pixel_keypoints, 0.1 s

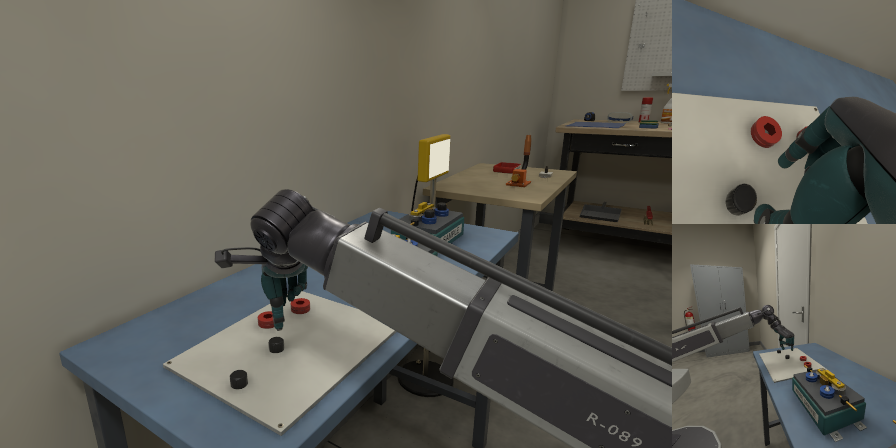R -100 155 777, 3 95 31, -17 -30 94, 19, tips 15 21 122, 15 74 123, 6 36 87, -9 31 78, -18 32 70. Base. Camera 1255, -2 -95 -31

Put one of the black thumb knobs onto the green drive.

R434555502440659504438644498t500500500i500500500m500500499r500500499l500500501 B500500500
